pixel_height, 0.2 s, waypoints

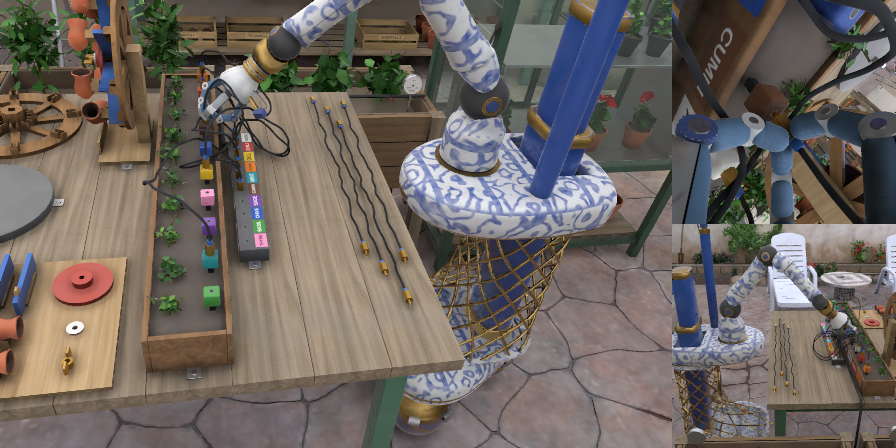R -242 674 1189, -70 70 -15, -67 -71 -23, 7, tips 0 -5 126, 13 7 133, -14 5 132. Base. Camera 805, 6 63 77, 100 -9 0

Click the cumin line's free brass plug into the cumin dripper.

R205120118500500499493t500504500i478489481m522491481 B500500500
